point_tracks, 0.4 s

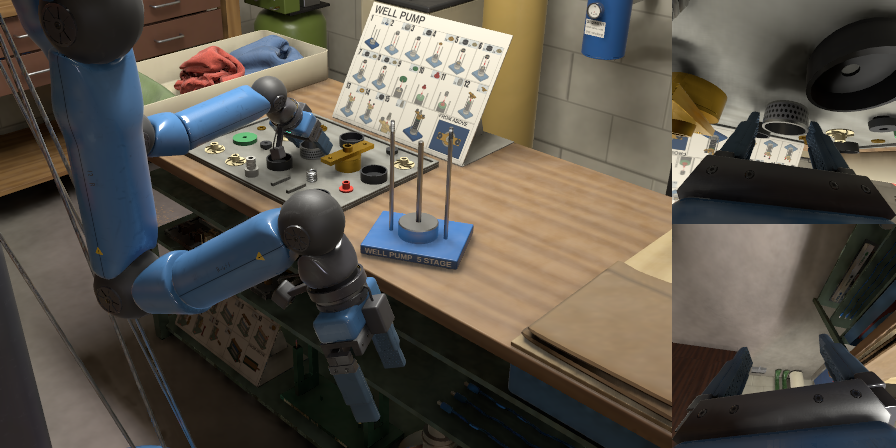R 52 193 1006, 36 87 34, 35 -46 81, 94. L -52 -181 1878, 38 37 85, -84 -25 48, 66. Base. Camera 794, -2 -87 -49
0: (343.2, 299.3, 0.965)
1: (363.0, 413.2, 0.959)
2: (392.5, 354.7, 1.052)
10: (289.2, 117.7, 1.776)
11: (296.3, 139.0, 1.899)
12: (327.8, 146.9, 1.857)
base: (0.000, 0.000, 0.000)

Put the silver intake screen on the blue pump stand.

0: (343.1, 299.4, 0.965)
1: (362.9, 413.2, 0.959)
2: (392.4, 354.8, 1.052)
10: (289.1, 116.1, 1.774)
11: (298.8, 138.1, 1.893)
12: (325.2, 144.7, 1.858)
